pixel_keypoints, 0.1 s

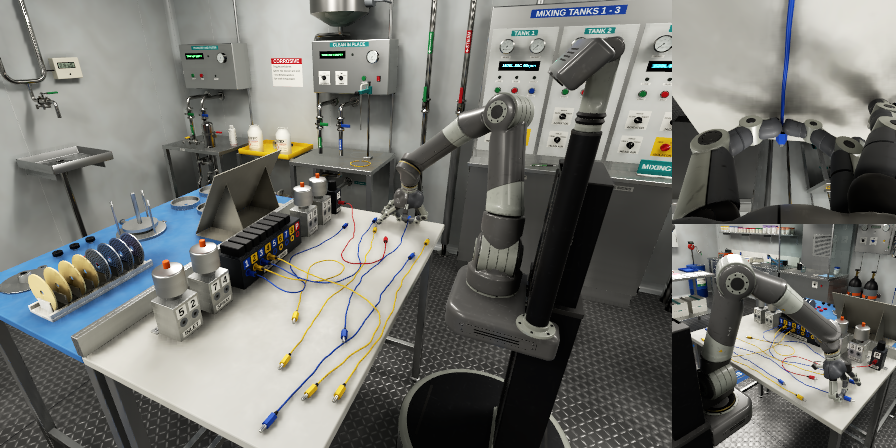R 294 -10 1542, 10 71 70, -94 -16 30, 0, tips 0 -15 158, 30 113 166, 0 9 160, -30 109 169. Base. Camera 668, -2 -91 -42

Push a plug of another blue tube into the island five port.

R571462500572496501569494499t500502499i500497502m500497499r500500499 B500500500
